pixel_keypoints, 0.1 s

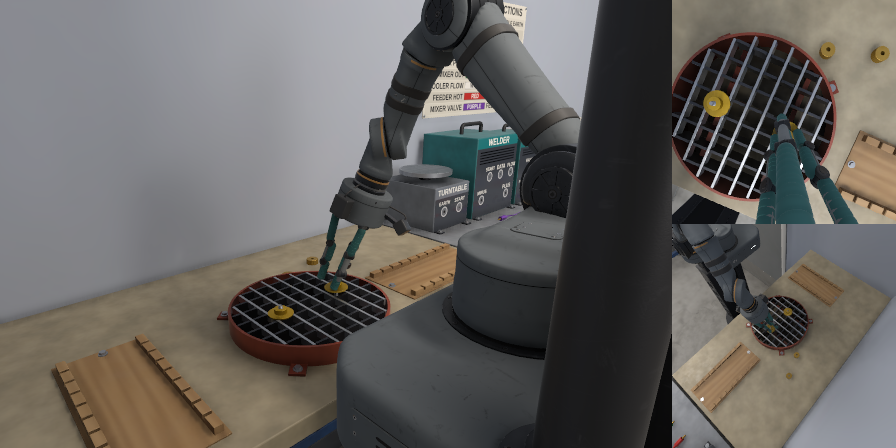R -7 107 907, -34 87 35, -29 -45 85, 28. Base. Camera 440, -1 -95 -30

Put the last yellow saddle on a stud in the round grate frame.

R517503502497584514494576489 B500500500
